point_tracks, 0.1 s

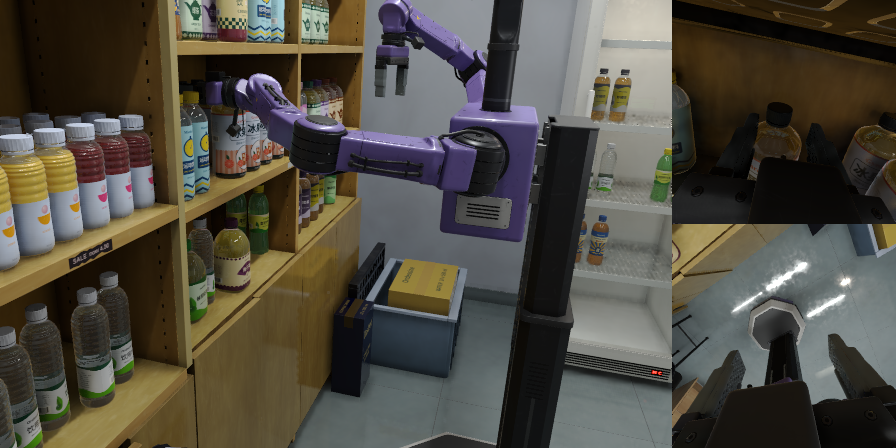R 152 -369 1556, -3 95 30, 61 -22 76, 94. L -368 -312 1298, -97 -11 22, 24 -29 93, 54. Base. Camera 1383, 4 -95 -31
0: (392.4, 45.7, 1.520)
1: (378.3, 91.7, 1.513)
2: (400.3, 90.0, 1.600)
10: (224.6, 91.9, 1.272)
11: (184.7, 88.0, 1.333)
12: (168.6, 90.2, 1.264)
base: (0.000, 0.000, 0.000)

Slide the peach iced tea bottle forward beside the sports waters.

0: (392.2, 45.7, 1.520)
1: (378.1, 91.7, 1.513)
2: (400.1, 90.0, 1.600)
10: (207.9, 91.7, 1.273)
11: (169.9, 87.8, 1.337)
12: (152.3, 89.9, 1.269)
